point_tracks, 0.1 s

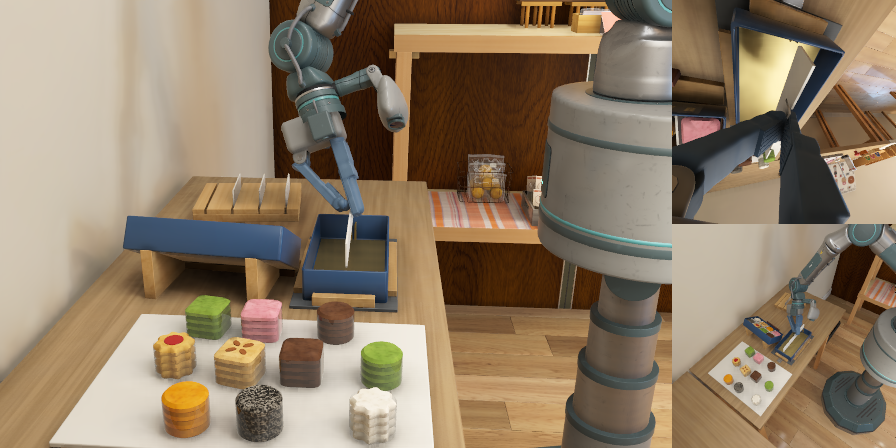R 22 -22 995, 29 94 -16, 93 -32 -16, 0. Base. Camera 416, 0 -94 -35
0: (325.6, 129.6, 1.014)
1: (343.6, 209.8, 0.997)
2: (356.8, 205.2, 0.994)
base: (0.000, 0.000, 0.000)

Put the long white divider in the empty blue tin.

0: (325.5, 138.1, 1.020)
1: (343.7, 217.9, 1.002)
2: (356.8, 213.4, 0.999)
